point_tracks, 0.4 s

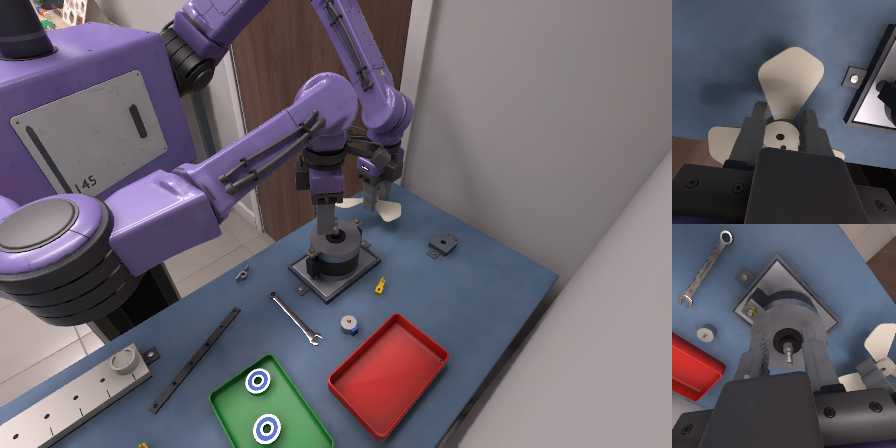R -22 -9 612, -3 73 68, -14 -68 72, 36. L 90 -53 770, -2 73 68, -71 46 -52, 35. Base. Camera 544, 1 -73 -68
0: (323.3, 160.7, 0.531)
1: (324.5, 228.9, 0.592)
2: (320.9, 208.1, 0.632)
10: (380.8, 152.6, 0.689)
11: (366.7, 204.6, 0.756)
12: (382.7, 194.1, 0.784)
base: (0.000, 0.000, 0.000)

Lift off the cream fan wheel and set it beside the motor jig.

0: (337.0, 176.4, 0.554)
1: (334.3, 240.5, 0.615)
2: (336.2, 219.7, 0.656)
10: (378.1, 170.3, 0.718)
11: (365.7, 218.3, 0.787)
12: (379.7, 208.6, 0.813)
